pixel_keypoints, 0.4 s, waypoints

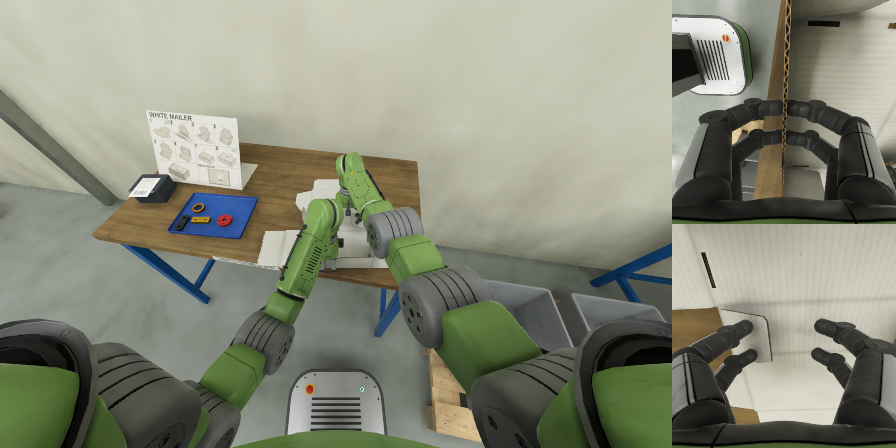R 44 -22 892, 0 62 79, -100 -2 1, 63, tips 19 -39 141, 18 40 141, -18 40 141, -18 -40 141. L -25 130 763, 1 61 79, 0 -79 61, 0, tips 19 7 130, 18 -7 129, -18 -7 130, -18 8 129. Base. Head 0 52. Camera 727, 0 -62 -79

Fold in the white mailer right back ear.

R510459504518491505501490505t500500500i500499500m500499500r500501500 L490530511492552513492563505t500485488i500523482m500524482r500476483 B500500500
